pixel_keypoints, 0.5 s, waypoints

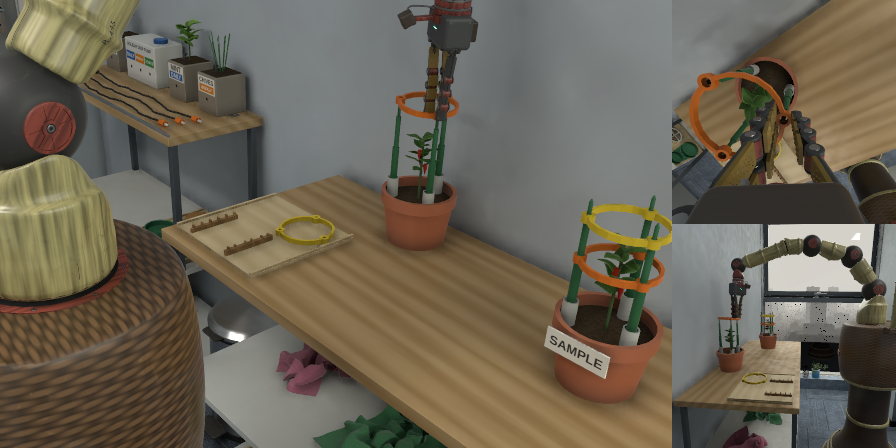R 192 -216 1354, -5 85 52, 21 51 -83, 17. Camera 1501, 3 -90 -44

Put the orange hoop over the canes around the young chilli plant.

R601232526596328504601331513
